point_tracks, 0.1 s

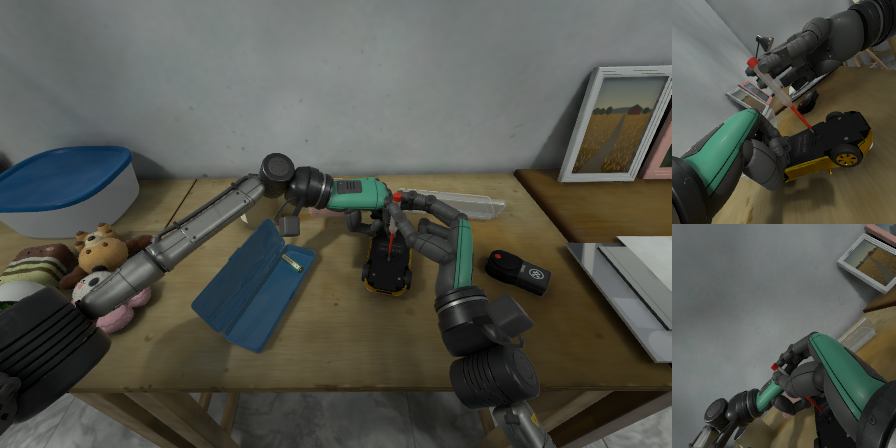R 87 -21 415, -72 -51 47, 68 -65 34, 5, tips 20 41 123, 22 63 127, 4 59 125, -11 43 56, -22 42 51. L 94 17 533, 51 62 60, -86 39 33, 0, tips 21 -44 81, 17 -51 125, 6 -43 74, -10 -40 66, -23 -39 60. Base. Head 5 25. Camera 419, -2 -75 -66
0: (478.4, 256.8, 0.359)
1: (391.9, 213.9, 0.411)
2: (402.7, 202.8, 0.419)
3: (0.020, 0.041, 0.123)
4: (0.022, 0.063, 0.127)
5: (0.004, 0.059, 0.125)
6: (-0.011, 0.043, 0.056)
7: (-0.022, 0.042, 0.051)
10: (356.3, 186.2, 0.461)
11: (382.1, 234.5, 0.537)
12: (392.3, 230.3, 0.530)
13: (0.021, -0.044, 0.081)
14: (0.017, -0.051, 0.125)
15: (0.006, -0.043, 0.074)
16: (-0.010, -0.040, 0.066)
17: (-0.023, -0.039, 0.060)
base: (0.000, 0.000, 0.000)
head: (0.081, 0.429)

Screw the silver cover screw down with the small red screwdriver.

0: (471.1, 263.3, 0.358)
1: (390.5, 215.2, 0.417)
2: (400.1, 206.7, 0.423)
3: (0.019, 0.061, 0.114)
4: (0.021, 0.049, 0.123)
5: (0.005, 0.046, 0.119)
10: (357.0, 190.3, 0.468)
11: (381.8, 238.0, 0.543)
12: (392.0, 233.9, 0.537)
14: (0.017, -0.053, 0.125)
16: (-0.010, -0.041, 0.066)
17: (-0.022, -0.038, 0.060)
head: (0.078, 0.429)
